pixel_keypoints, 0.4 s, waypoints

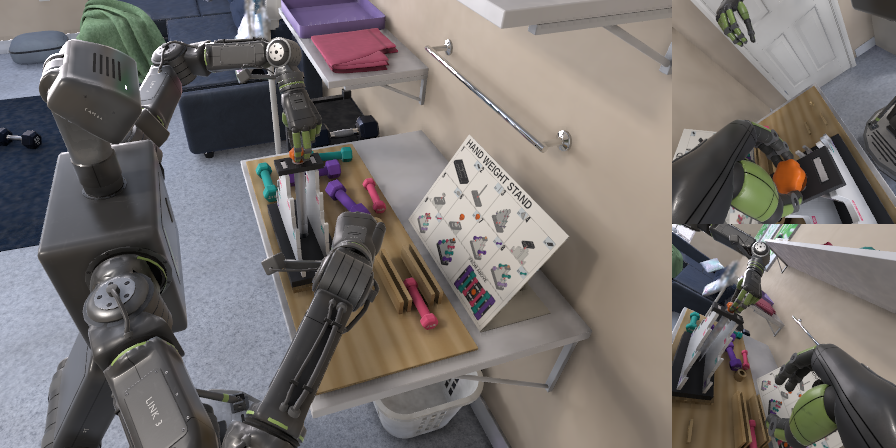R 27 45 852, 9 36 93, 15 -93 34, 35, tips 15 22 124, 24 72 125, 6 72 125, -10 40 66, -21 39 60. L -91 -173 1174, 0 75 66, -39 -61 69, 34, tips 15 -22 124, 24 -70 125, 7 -71 125, -10 -42 56, -22 -42 51. Base. Camera 953, -1 -75 -66

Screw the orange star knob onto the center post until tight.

R510500500512562499517513501t500500500i500500500m500500500l500500500 L458322500465384495457396505t500487498i499509498m500509498r500500500l501500500 B500500500
